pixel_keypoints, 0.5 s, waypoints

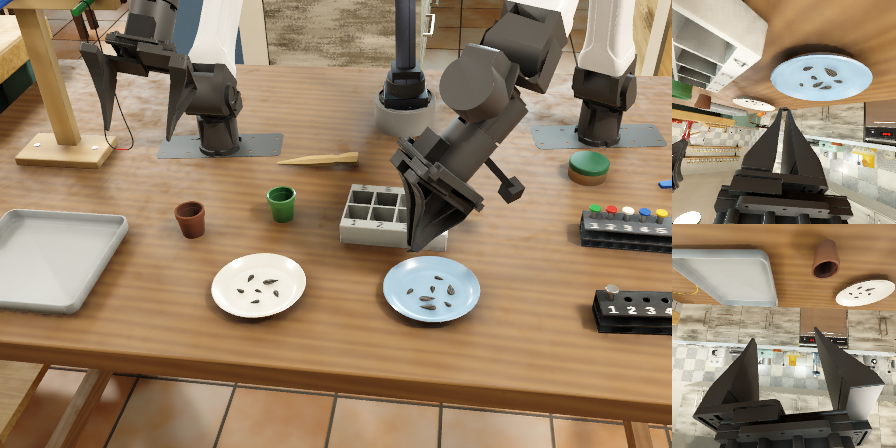R -252 -124 914, -16 98 -13, 98 17 5, 75. L 97 20 849, -62 75 22, 39 54 -74, 7. Camera 598, -4 -79 -61

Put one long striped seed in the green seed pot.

L583346554515454547509440543
